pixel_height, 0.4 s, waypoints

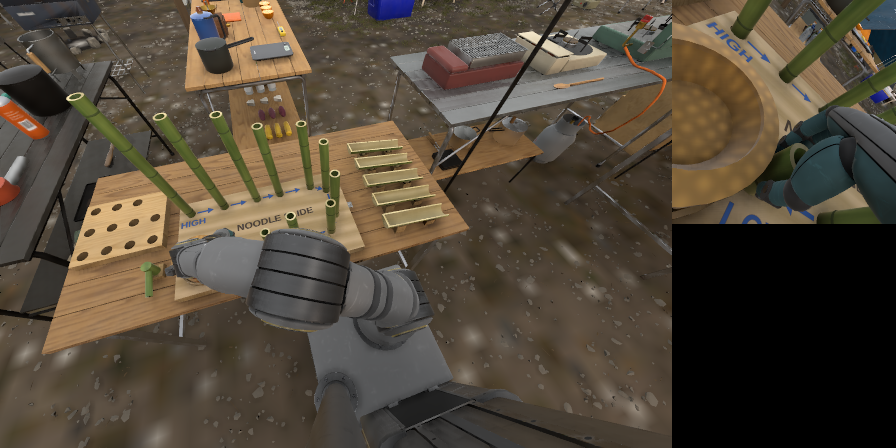R -302 588 269, -1 100 0, -15 0 99, 24, tips 13 20 105, 18 57 105, 3 55 106. Base. Head -17 59. Camera 653, 0 85 52, 100 0 0

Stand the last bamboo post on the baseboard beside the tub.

R229249065500500500515t500493500i500509500m500511500 B500500500 E501500
